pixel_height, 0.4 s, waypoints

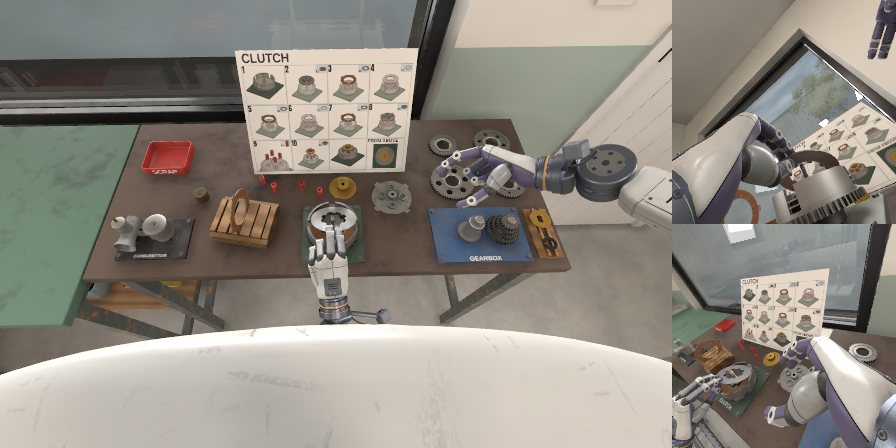R 230 490 347, -74 64 -21, -28 0 96, 65, tips 15 7 125, 24 87 126, 6 87 126, -10 40 66, -21 39 60. L -6 596 300, -10 11 99, 4 99 -11, 0, tips 15 -40 123, 24 -52 125, 6 -53 125, -10 -43 56, -22 -42 51. Base. Head -1 62. Camera 691, 0 88 47, 100 0 0

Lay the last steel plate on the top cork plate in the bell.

R453186201500500500501t500500500i500500500m500501500r500500500l500500500 L332236083486501499500t504489496i498506497m499508495r500500500l501502501 B500500500
